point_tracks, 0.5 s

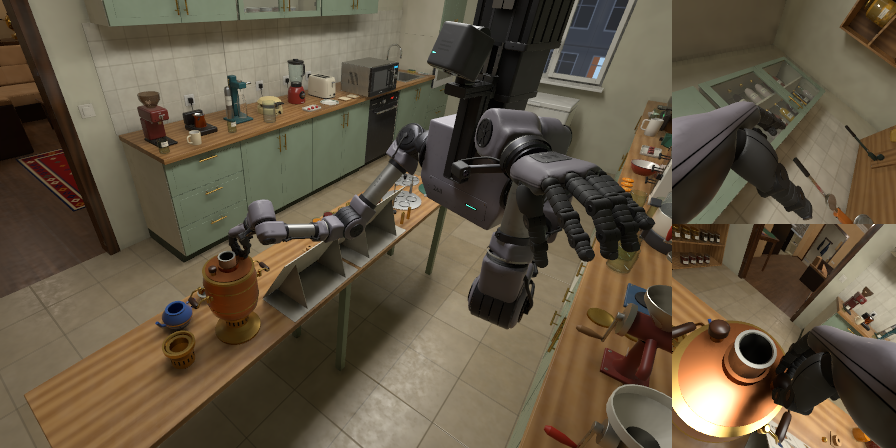R -326 101 1248, -4 83 55, -81 -35 47, 18, tips 13 30 124, 22 62 125, 5 64 125, -11 40 62, -27 38 56. L 263 34 415, 14 97 -20, 9 19 98, 96, tips 15 12 123, 26 -105 124, 5 -106 125, -16 -106 122, -40 -102 103. Base. Camera 1117, 4 -83 -55
0: (236.6, 223.2, 1.182)
1: (244.4, 254.3, 1.239)
2: (236.8, 250.1, 1.257)
3: (0.013, 0.030, 0.124)
4: (0.022, 0.062, 0.125)
5: (0.005, 0.064, 0.125)
6: (-0.011, 0.040, 0.062)
7: (-0.027, 0.038, 0.056)
10: (537.4, 155.4, 0.439)
11: (540.1, 257.6, 0.472)
12: (595.0, 246.6, 0.359)
13: (0.015, 0.012, 0.123)
14: (0.026, -0.105, 0.124)
15: (0.005, -0.106, 0.125)
16: (-0.016, -0.106, 0.122)
17: (-0.040, -0.102, 0.103)
base: (0.000, 0.000, 0.000)

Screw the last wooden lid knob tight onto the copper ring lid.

0: (236.2, 223.4, 1.181)
1: (241.3, 254.0, 1.240)
2: (239.2, 250.4, 1.256)
3: (0.018, 0.049, 0.118)
4: (0.021, 0.054, 0.123)
5: (0.005, 0.055, 0.122)
6: (-0.011, 0.041, 0.057)
7: (-0.027, 0.039, 0.053)
10: (537.5, 155.4, 0.439)
11: (540.1, 257.6, 0.472)
12: (595.0, 246.7, 0.359)
